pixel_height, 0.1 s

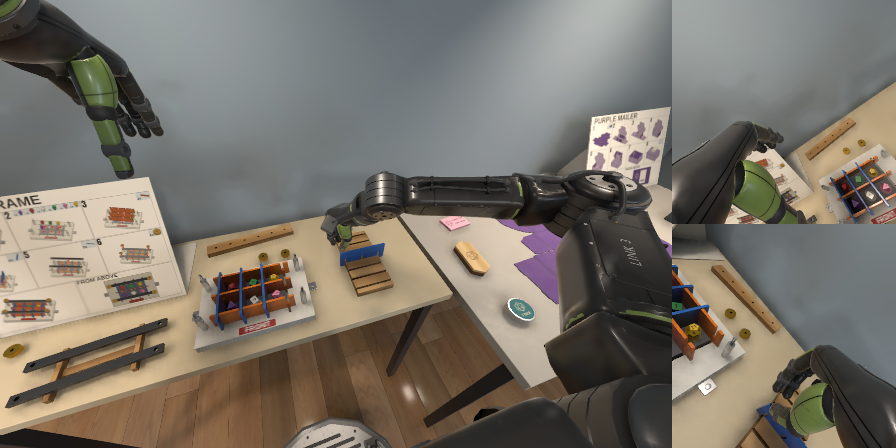R 8 430 399, -1 100 -1, -58 0 81, 11, tips 15 34 124, 24 60 125, 6 60 125, -10 40 66, -22 39 60. L -245 126 282, 0 100 0, 29 0 -96, 96, tips 15 12 123, 21 -106 124, 4 -106 125, -13 -107 122, -28 -104 102. Base. Camera 550, 0 68 74, 100 0 0

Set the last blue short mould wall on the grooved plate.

R347237122500518499501t500500500i500499500m500500500r500500500l500500500 L138144424 B500500500
